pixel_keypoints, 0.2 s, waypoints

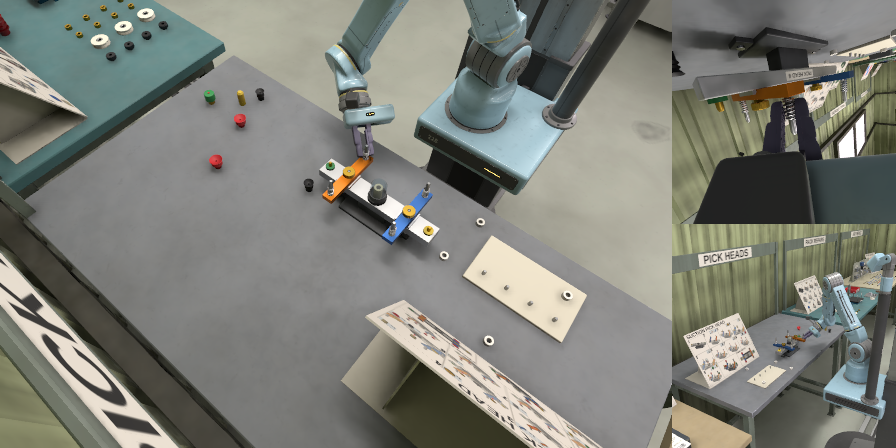R 56 -155 887, 16 99 1, 98 -16 10, 11. Base. Camera 775, 1 -50 -86

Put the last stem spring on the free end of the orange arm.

R515306500514392499534388500 B500500500
